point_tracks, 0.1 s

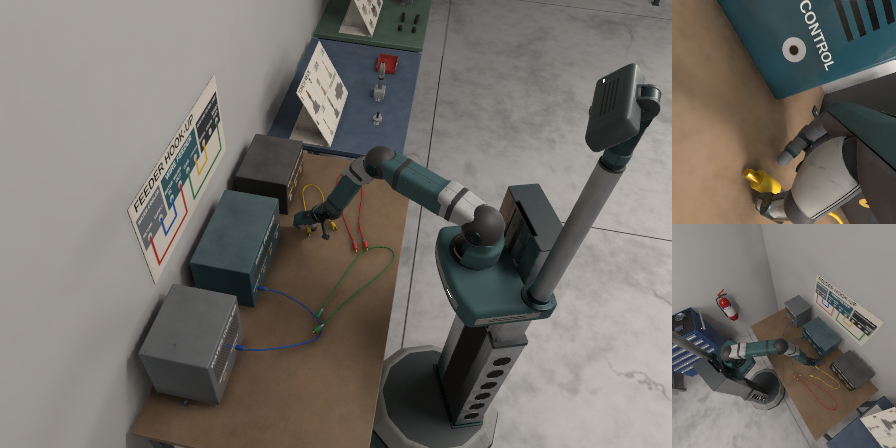R -114 15 2075, 5 37 93, -97 -20 13, 21, tips 15 22 124, 15 72 126, 6 44 74. Base. Camera 2438, 4 -66 -75
0: (301.6, 215.1, 1.963)
1: (310.3, 228.1, 2.072)
2: (299.9, 226.0, 2.078)
3: (0.015, 0.022, 0.124)
4: (0.015, 0.072, 0.126)
5: (0.006, 0.044, 0.074)
base: (0.000, 0.000, 0.000)

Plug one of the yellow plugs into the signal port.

0: (302.2, 216.8, 1.958)
1: (310.7, 228.7, 2.069)
2: (300.1, 226.8, 2.073)
3: (0.015, 0.022, 0.125)
4: (0.014, 0.073, 0.126)
5: (0.006, 0.044, 0.075)
